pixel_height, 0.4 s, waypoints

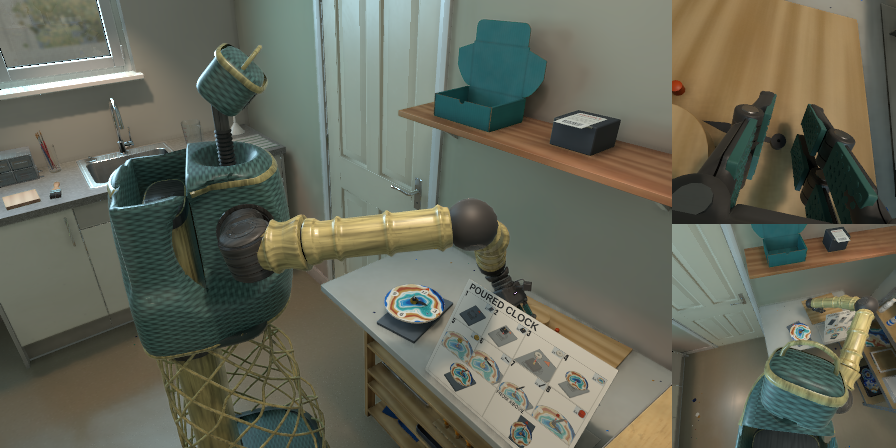R 550 1010 1105, 41 70 -58, -83 2 -56, 27. Base. Camera 1060, -2 49 87, 100 4 0

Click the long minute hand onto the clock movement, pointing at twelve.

R529333042499500501501 B500500500
